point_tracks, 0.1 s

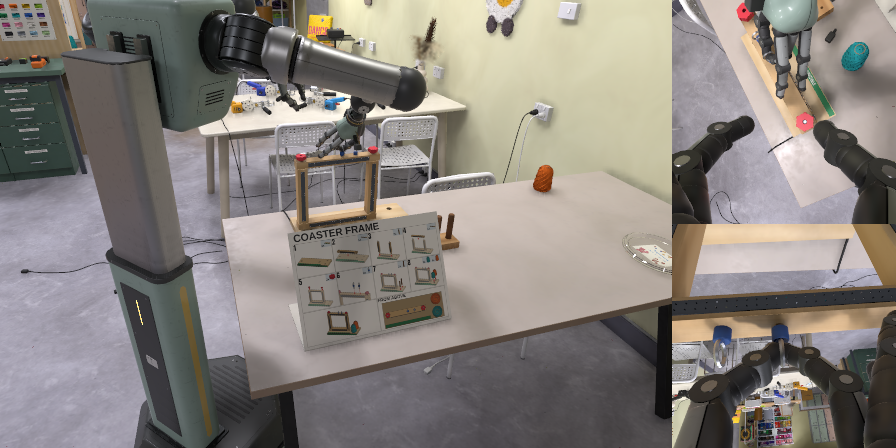R 21 -260 1561, -25 46 85, -93 14 -35, 0, tips 0 -8 144, 23 84 143, 0 1 146, -23 78 145. L -117 -389 1447, 50 71 49, -25 66 -71, 48, tips 0 33 145, 23 -103 129, 0 -32 147, -23 -103 129. Base. Camera 1594, 1 -87 -49
0: (351.3, 124.2, 1.459)
1: (343.9, 146.5, 1.565)
2: (338.5, 147.0, 1.558)
3: (0.000, -0.008, 0.144)
4: (0.023, 0.084, 0.143)
5: (0.000, 0.001, 0.146)
6: (-0.023, 0.078, 0.145)
10: (276.5, 66.3, 1.387)
11: (294.5, 105.0, 1.423)
12: (301.1, 94.8, 1.471)
13: (0.000, 0.033, 0.145)
14: (0.023, -0.103, 0.129)
15: (0.000, -0.032, 0.147)
16: (-0.023, -0.103, 0.129)
base: (0.000, 0.000, 0.000)

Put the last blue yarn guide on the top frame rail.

0: (351.3, 125.6, 1.461)
1: (344.0, 147.8, 1.567)
2: (338.6, 148.3, 1.560)
3: (0.000, -0.002, 0.142)
4: (0.023, 0.090, 0.139)
5: (0.000, -0.008, 0.141)
10: (276.6, 66.3, 1.387)
11: (294.6, 105.0, 1.423)
12: (301.1, 94.8, 1.471)
13: (0.000, 0.034, 0.145)
14: (0.023, -0.102, 0.130)
